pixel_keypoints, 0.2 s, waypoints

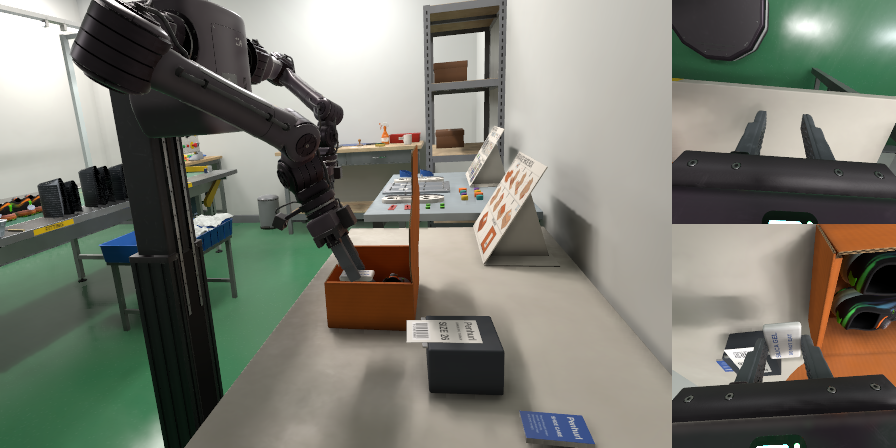R 36 84 820, 48 87 10, 21 -22 95, 39. L -21 -69 1426, 6 97 24, 23 -25 94, 40. Base. Camera 1224, -7 -97 -23

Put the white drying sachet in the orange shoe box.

R499475561526560561530550551 L490411501495464501490469501 B500500500
